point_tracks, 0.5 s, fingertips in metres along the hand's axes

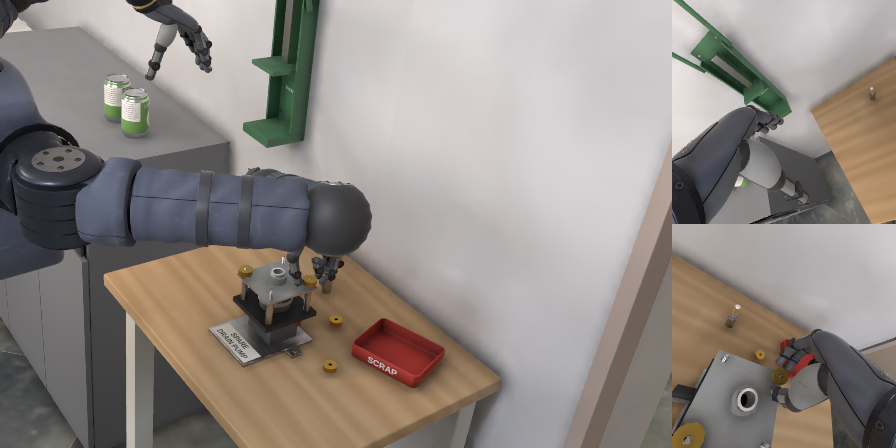R -46 95 1479, -12 86 50, 89 -13 44, 28, tips 16 26 124, 24 68 125, 6 68 125, -10 41 66, -21 39 60. L -288 -283 1533, -12 86 50, -76 24 -61, 96, tips 15 12 123, 21 -106 124, 4 -106 125, -13 -107 122, -28 -104 102. Camera 958, 12 -86 -50
0: (316.8, 218.2, 1.418)
1: (296.9, 278.6, 1.468)
2: (321.1, 274.4, 1.489)
3 thumb: (0.016, 0.026, 0.124)
4 index: (0.024, 0.068, 0.125)
5 middle: (0.006, 0.068, 0.125)
6 ring: (-0.010, 0.041, 0.066)
7 little: (-0.021, 0.039, 0.060)
10: (180.1, 3.9, 1.473)
11: (150.0, 72.9, 1.498)
12: (205.0, 64.5, 1.568)
13 thumb: (0.015, 0.012, 0.123)
14 index: (0.021, -0.106, 0.124)
15 middle: (0.004, -0.106, 0.125)
16 ring: (-0.013, -0.107, 0.122)
17 little: (-0.028, -0.104, 0.102)

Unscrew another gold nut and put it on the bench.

0: (316.7, 218.8, 1.419)
1: (298.5, 271.8, 1.490)
2: (320.2, 282.4, 1.469)
7 little: (-0.021, 0.039, 0.059)
10: (180.3, 4.0, 1.474)
11: (150.2, 72.9, 1.498)
12: (205.2, 64.6, 1.568)
